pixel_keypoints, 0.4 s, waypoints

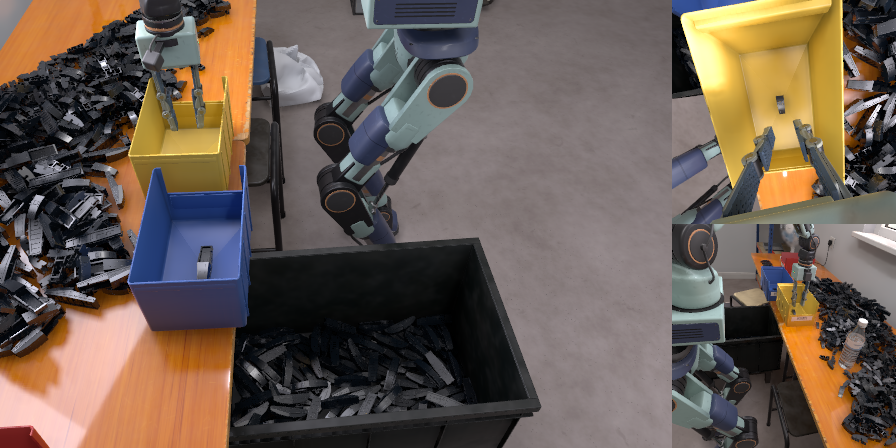R -283 -202 1051, -1 68 73, -98 13 -14, 36. Camera 1431, 2 -68 -73

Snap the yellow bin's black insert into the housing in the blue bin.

R341279525368359520338360524
